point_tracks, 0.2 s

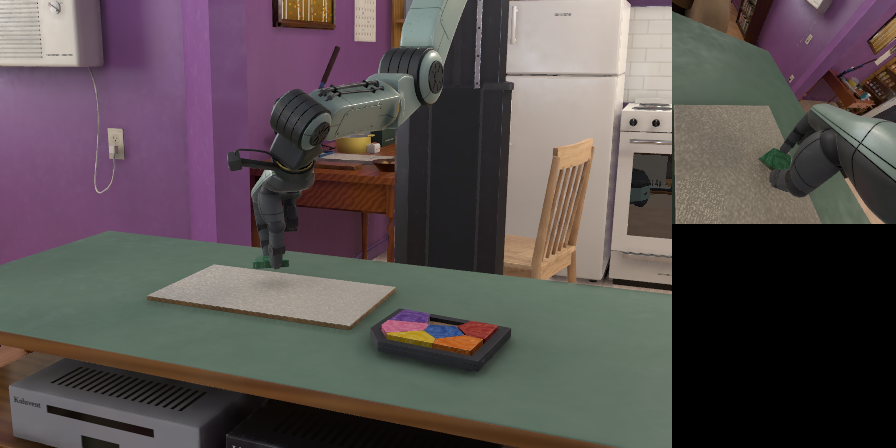R -105 48 1274, 0 97 23, -30 -22 93, 18, tips 19 30 148, 20 81 150, 8 53 77, -14 50 68. Base. Camera 389, 0 -98 -22
0: (269.6, 180.5, 1.246)
1: (273.5, 255.3, 1.256)
2: (268.5, 249.5, 1.291)
3: (0.019, 0.030, 0.148)
4: (0.020, 0.081, 0.150)
5: (0.008, 0.053, 0.077)
6: (-0.014, 0.050, 0.068)
base: (0.000, 0.000, 0.000)

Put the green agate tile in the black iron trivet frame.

0: (288.5, 181.0, 1.218)
1: (292.4, 255.8, 1.239)
2: (284.9, 252.5, 1.256)
3: (0.020, 0.042, 0.146)
4: (0.021, 0.071, 0.148)
5: (0.008, 0.054, 0.076)
6: (-0.014, 0.051, 0.068)
